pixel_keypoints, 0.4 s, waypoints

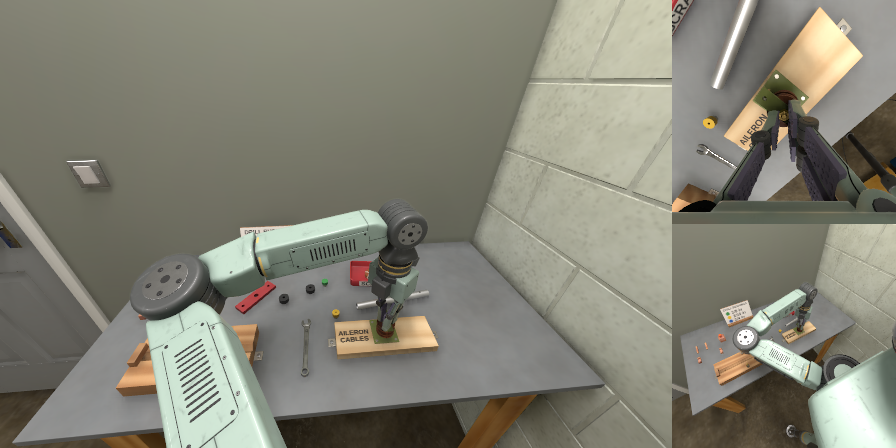R 113 210 549, 0 86 51, 69 37 -62, 10. Base. Camera 548, 0 -86 -51

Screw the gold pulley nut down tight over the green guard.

R554576506547629504548640507
